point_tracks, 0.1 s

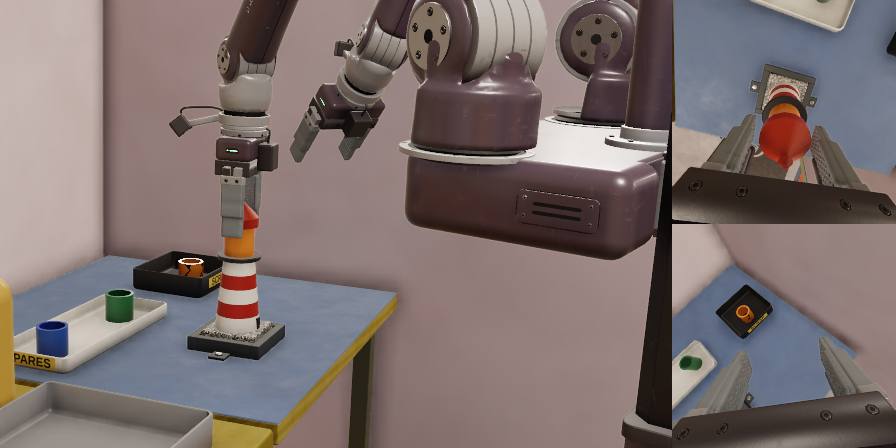R -21 -114 1499, -39 61 69, 84 -7 54, 78. L -132 -1 1343, -6 97 22, 21 -20 96, 63. Base. Camera 467, 5 -98 -21
0: (352.9, 94.4, 1.416)
1: (294.2, 149.9, 1.473)
2: (348.2, 147.8, 1.526)
10: (242.8, 136.0, 1.317)
11: (248.6, 216.4, 1.383)
12: (230.3, 228.5, 1.304)
base: (0.000, 0.000, 0.000)

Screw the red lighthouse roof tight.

0: (353.0, 94.4, 1.416)
1: (294.2, 149.9, 1.473)
2: (348.2, 147.7, 1.526)
10: (242.9, 136.0, 1.317)
11: (234.9, 215.6, 1.382)
12: (244.9, 229.3, 1.304)
